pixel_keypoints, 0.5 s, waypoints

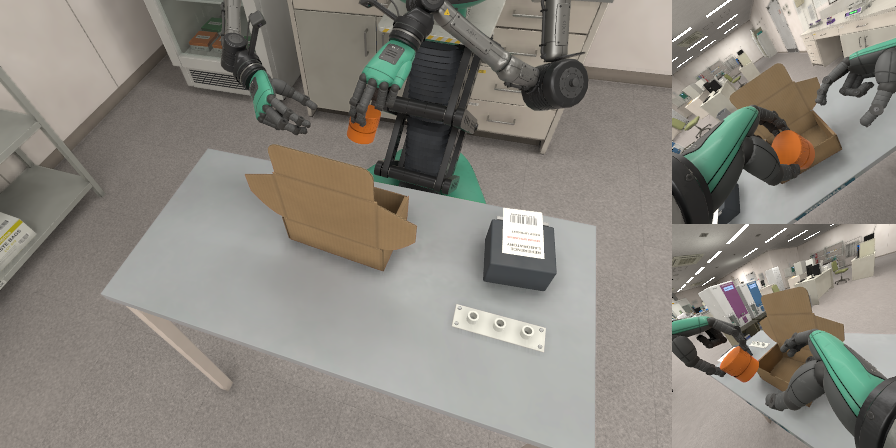R -60 -224 856, 88 43 21, -15 68 -72, 72, tips 15 3 125, 24 90 126, 7 90 125, -10 40 66, -21 39 60. L 59 -219 817, -19 70 69, 50 -53 68, 49, tips 15 -13 124, 24 -77 125, 5 -77 125, -10 -43 56, -22 -42 51. Base. Camera 747, -9 -59 -80

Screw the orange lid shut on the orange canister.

R417303513478317486468344488t500500500i500500500m500501500r500500500l500500500 L533226509521311500510324509t503461489i498520496m500519494r499500501l500500500 B500500500
